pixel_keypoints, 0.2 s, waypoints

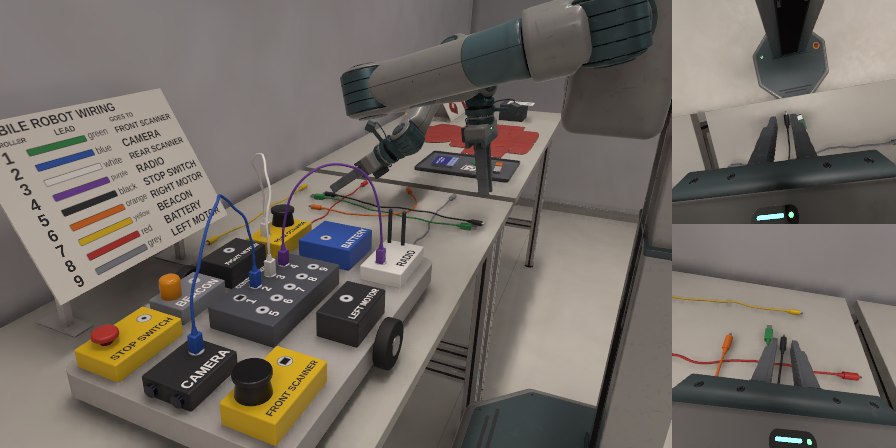R 6 -110 1564, -70 43 56, 45 -35 82, 25. L 370 -86 1349, 15 94 31, -47 34 -81, 25. Base. Camera 542, 0 -92 -39

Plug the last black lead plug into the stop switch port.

R525417509492450508499443508 L644376500645451500649443500 B500499500
